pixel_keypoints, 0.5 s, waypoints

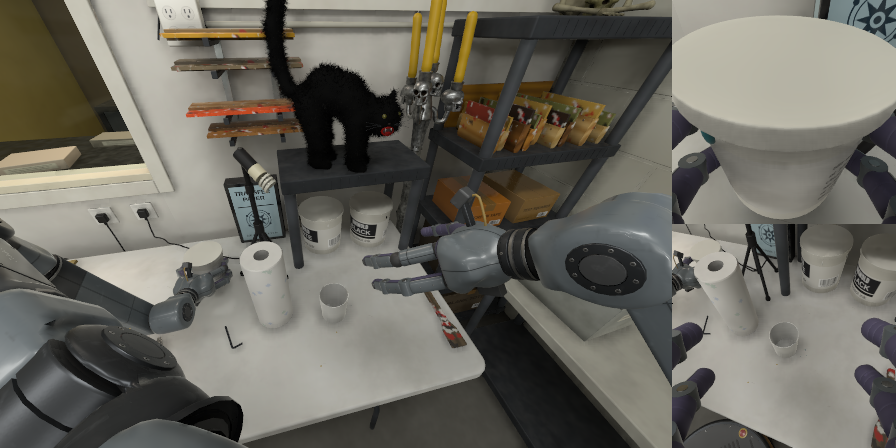R 130 59 460, -46 12 88, 82 -31 48, 131, tips 22 -77 177, 22 74 178, -22 74 178, -22 -74 178. L -455 160 901, -13 -29 95, 99 -8 11, 96, tips 22 57 175, 22 -59 176, -22 -57 176, -22 57 176. Head 32 38. Camera 1508, 0 -79 -61

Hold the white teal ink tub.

R535563599471611572538567566t500497499i500505498m500505498r500495498 L358672320394628340362629351t500456491i500565481m500566478r500436480 E500500
